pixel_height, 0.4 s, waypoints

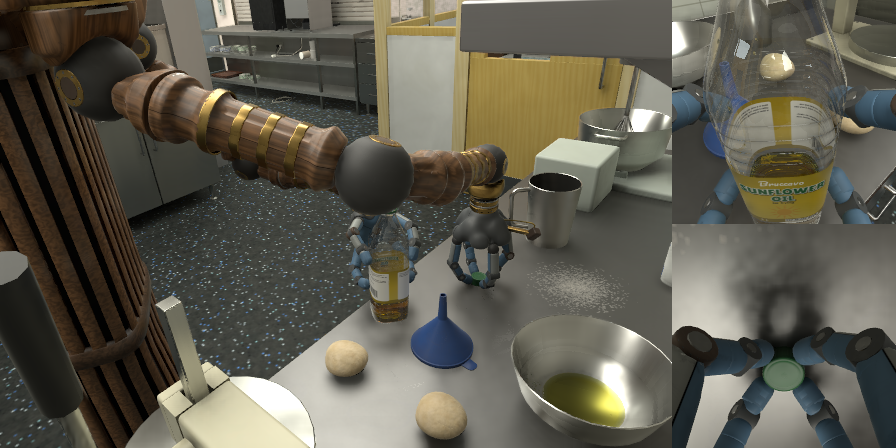R 283 655 901, 1 100 0, -99 1 -16, 31, tips 0 -26 177, 25 -1 177, 0 25 177, -25 -1 177. L 62 559 818, 12 29 -95, -69 -66 -29, 99, tips 0 60 178, 60 -10 178, 8 -59 178, -57 9 178. Camera 672, -4 48 88, 100 8 0

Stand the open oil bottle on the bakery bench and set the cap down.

R478275016500500500507t500495500i505500500m500505500r495500500 L386268112500500500513t500509500i509504500m497489500r488496500
